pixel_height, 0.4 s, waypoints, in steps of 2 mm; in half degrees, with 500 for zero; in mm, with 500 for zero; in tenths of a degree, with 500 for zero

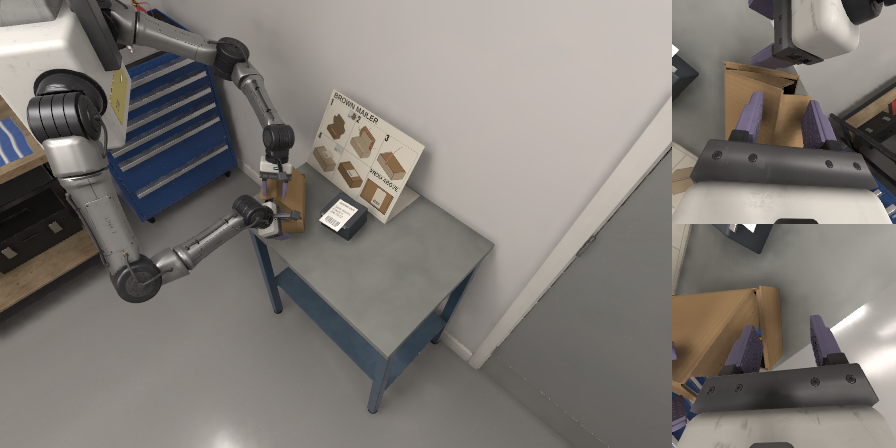R -177 999 756, 41 85 33, 14 30 -94, 60. L -202 924 841, -15 91 -38, -98 -18 -4, 49. Base. Camera 1949, -1 79 61, 100 1 0

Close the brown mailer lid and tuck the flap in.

R290228462504494520500 L273190512500500500499 B500500500
